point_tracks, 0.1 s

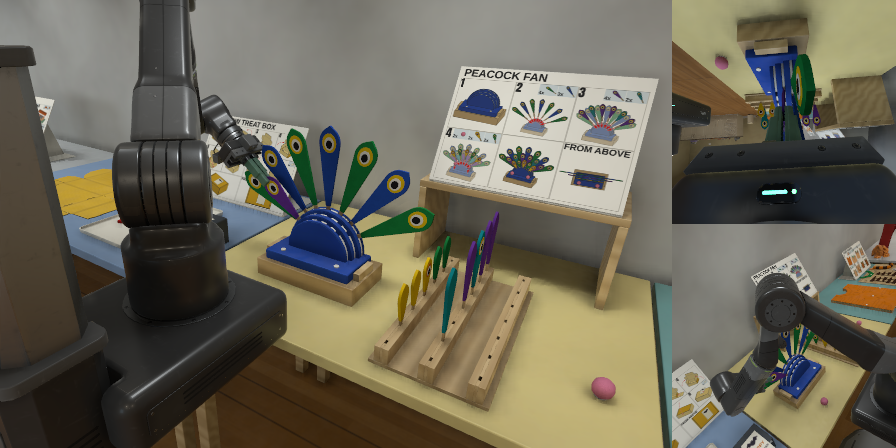R -175 -110 1108, 63 77 -9, 51 -33 79, 3. Base. Camera 557, 3 -92 -40
0: (235.4, 143.0, 1.120)
1: (262.0, 180.2, 1.099)
2: (267.8, 177.9, 1.117)
base: (0.000, 0.000, 0.000)

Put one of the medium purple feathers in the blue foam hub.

0: (235.5, 143.4, 1.120)
1: (260.6, 181.1, 1.095)
2: (269.4, 177.7, 1.122)
